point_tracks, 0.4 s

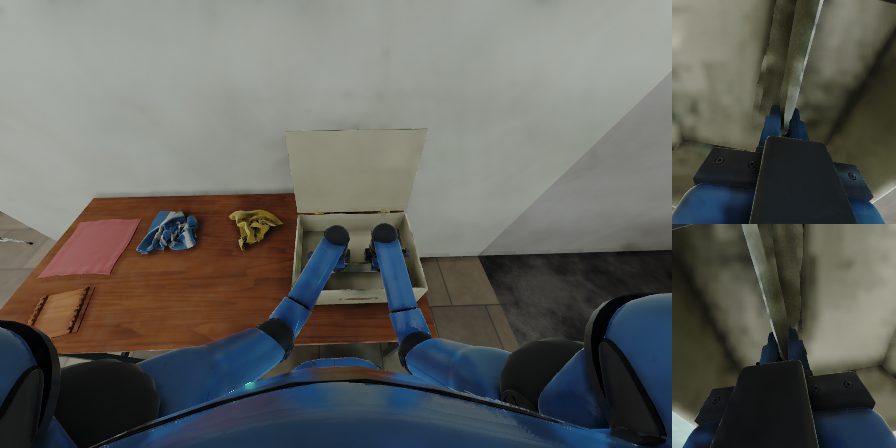R 147 160 868, 0 56 83, -4 -83 56, 15. L 3 166 864, 0 56 83, 4 83 -56, 14. Base. Camera 858, 0 -60 -80
0: (378.0, 249.9, 0.769)
1: (373.7, 268.6, 0.858)
2: (372.5, 260.1, 0.878)
10: (335.9, 251.7, 0.765)
11: (336.0, 270.1, 0.855)
12: (335.6, 261.8, 0.874)
base: (0.000, 0.000, 0.000)

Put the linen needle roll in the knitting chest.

0: (378.0, 250.5, 0.769)
1: (373.6, 268.4, 0.859)
2: (372.6, 261.7, 0.875)
10: (335.9, 252.5, 0.765)
11: (335.9, 270.1, 0.856)
12: (335.6, 263.4, 0.871)
